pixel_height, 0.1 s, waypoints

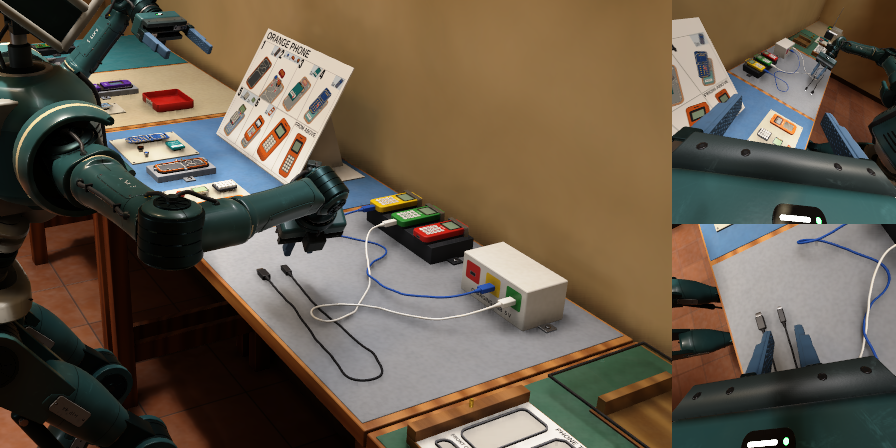R -43 703 1441, -20 77 60, 94 -1 33, 30. L -306 484 1940, 70 37 -62, -63 -8 -77, 110. Base. Camera 782, 1 41 91, 100 -3 0

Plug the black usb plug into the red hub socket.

R286255068499484501500 B500500500
